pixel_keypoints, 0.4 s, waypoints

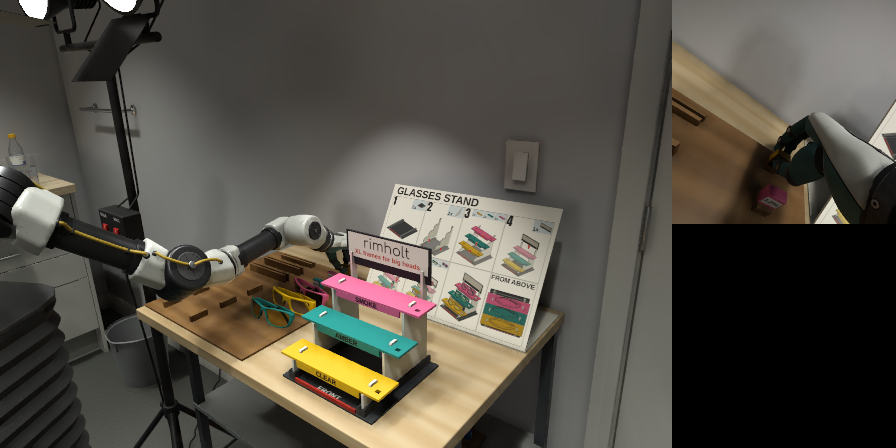R 26 115 1362, 25 82 52, 62 -55 56, 8, tips 15 34 124, 24 57 125, 6 57 125, -10 40 62, -21 40 56. Base. Camera 582, -5 -95 -31

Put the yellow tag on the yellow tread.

R498506500507563502511556498t501513496i498493497m500494497r500500496l500501497 B500500500
